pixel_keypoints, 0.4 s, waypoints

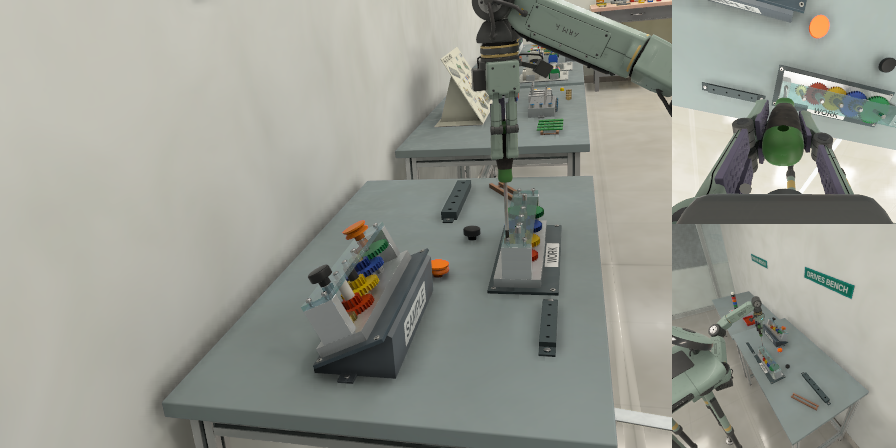R 292 -138 1217, 11 94 31, 9 -32 94, 33. Base. Camera 568, -11 -94 -32

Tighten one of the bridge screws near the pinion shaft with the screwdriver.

R663275497668379511661376485 B500500500
